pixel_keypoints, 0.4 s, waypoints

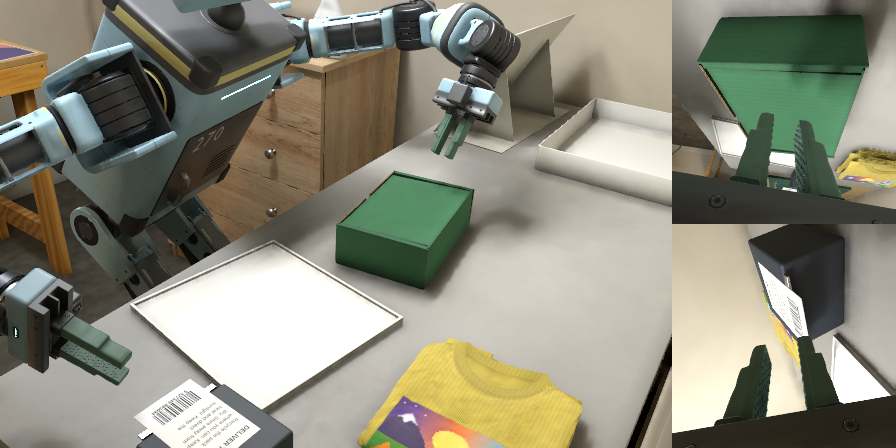R -237 151 683, 88 47 -7, -31 69 66, 24. L 198 -136 1155, -43 90 4, 72 37 -59, 19. Base. Camera 591, 3 -87 -49

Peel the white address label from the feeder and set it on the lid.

R224667522319730521313760520 L635298500
